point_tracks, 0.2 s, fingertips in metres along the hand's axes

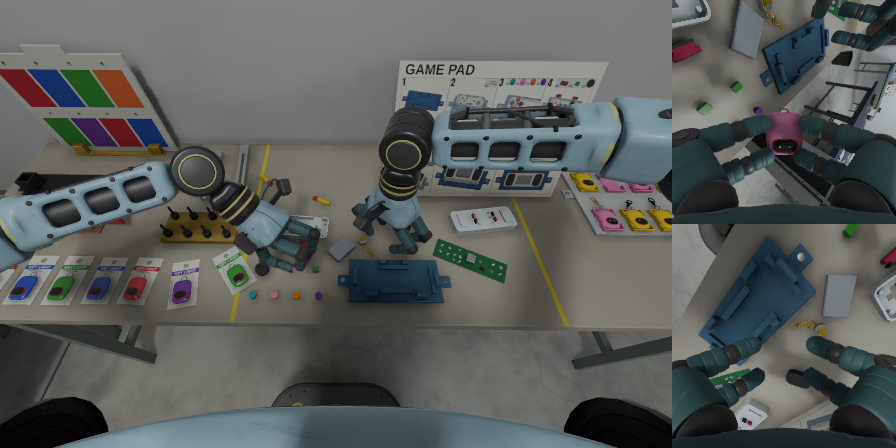R 97 28 553, 1 63 78, -69 -55 46, 39, tips 19 -28 112, 19 28 112, -19 27 112, -19 -28 112. L -49 69 491, 64 64 42, 64 -14 -76, 22, tips 18 19 107, 19 -19 107, -19 -17 106, -19 17 106. Base. Head 0 56. Camera 1324, 0 -56 -83
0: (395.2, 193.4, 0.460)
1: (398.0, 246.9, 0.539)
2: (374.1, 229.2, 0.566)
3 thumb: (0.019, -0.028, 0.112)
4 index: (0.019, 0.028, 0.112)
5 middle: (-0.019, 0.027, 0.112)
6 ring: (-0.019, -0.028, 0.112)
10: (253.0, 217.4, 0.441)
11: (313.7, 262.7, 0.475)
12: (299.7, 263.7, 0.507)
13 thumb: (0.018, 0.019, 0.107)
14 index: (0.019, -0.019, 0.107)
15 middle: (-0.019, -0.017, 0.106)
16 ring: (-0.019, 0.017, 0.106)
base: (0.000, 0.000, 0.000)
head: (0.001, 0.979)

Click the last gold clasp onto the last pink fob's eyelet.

0: (392.7, 198.2, 0.454)
1: (392.6, 248.7, 0.539)
2: (373.2, 226.7, 0.567)
4 index: (0.019, 0.027, 0.112)
6 ring: (-0.019, -0.027, 0.112)
10: (253.0, 217.4, 0.441)
11: (311.1, 262.9, 0.481)
12: (302.0, 263.5, 0.502)
13 thumb: (0.018, 0.009, 0.099)
14 index: (0.019, -0.002, 0.094)
15 middle: (-0.019, -0.002, 0.095)
16 ring: (-0.019, 0.003, 0.095)
head: (-0.001, 0.977)
